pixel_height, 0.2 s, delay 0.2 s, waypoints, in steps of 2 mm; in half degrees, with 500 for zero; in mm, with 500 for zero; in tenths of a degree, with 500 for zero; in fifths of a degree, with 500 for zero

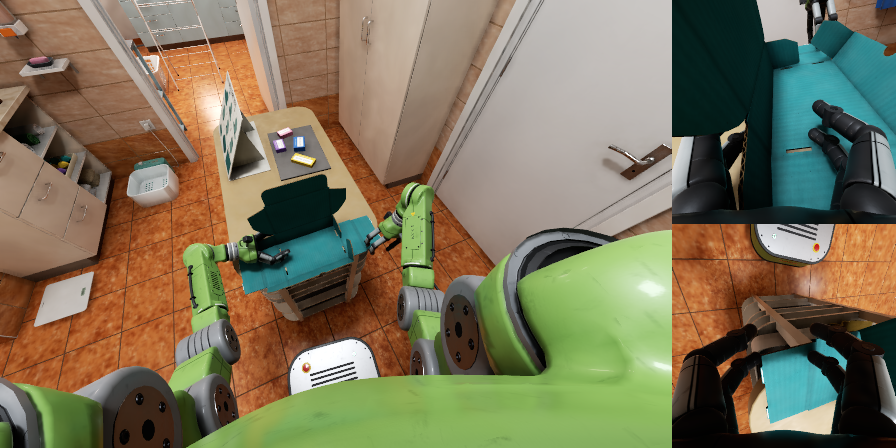R 157 738 383, -31 94 -13, -87 -34 -36, 56, tips 18 -36 147, 18 36 147, -18 36 147, -18 -35 147. L -192 711 380, 87 33 36, 31 18 -93, 60, tips 18 38 147, 18 -38 147, -18 -38 147, -18 38 146. Base. Head -14 57. Camera 1607, 0 84 55, 100 0 0

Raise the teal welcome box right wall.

R374243444504500492501t500501500i500500500m500500500r500500500 L283244444504500503486t500499500i500505500m500500500r500497501 B500500500
